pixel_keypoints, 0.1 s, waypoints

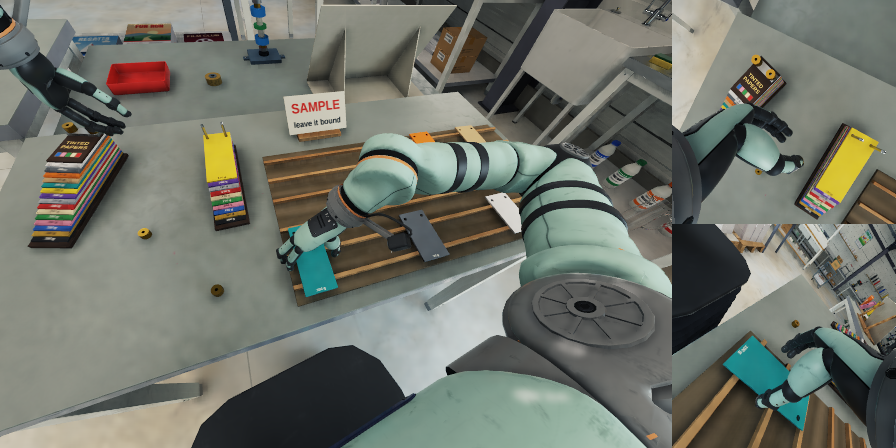R -40 60 421, -9 54 84, -95 21 -24, 68, tips 12 -1 105, 17 80 106, 4 80 105. L -370 -179 409, 64 29 71, 76 -32 -56, 30, tips 13 -18 104, 20 -60 106, 5 -61 105. Base. Head -26 46. Camera 428, 9 -54 -84

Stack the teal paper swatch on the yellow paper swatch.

R477502549500545538450564537t500500500i500500500m500500500 L171262503288328498280355505t500501500i500500500m500500500 B500501500 E500501
